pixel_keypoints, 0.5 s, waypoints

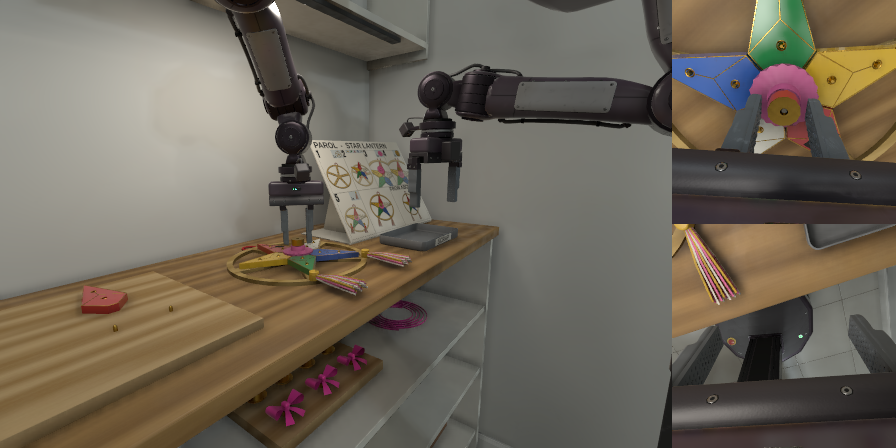R 203 -52 718, 2 98 19, 80 -13 59, 110. L -82 30 747, 1 98 19, -99 4 -16, 38. Base. Camera 1085, -1 -98 -19

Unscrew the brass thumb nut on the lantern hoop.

R599372500576465500615457500 L459435499454516535468523462 B500500500
